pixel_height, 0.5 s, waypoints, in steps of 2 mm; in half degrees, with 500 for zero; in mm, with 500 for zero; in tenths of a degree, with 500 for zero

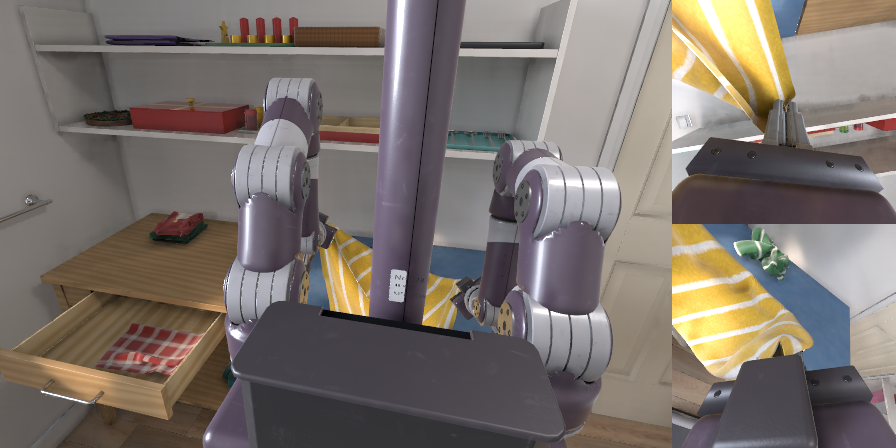R 327 538 772, 8 43 90, 79 -58 21, 6. L -34 426 898, 13 33 94, -91 -32 24, 6. Base. Camera 1537, 0 42 91, 100 -1 0

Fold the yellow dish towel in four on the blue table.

R476284509494502485494 L318231549498506524501 B500500500
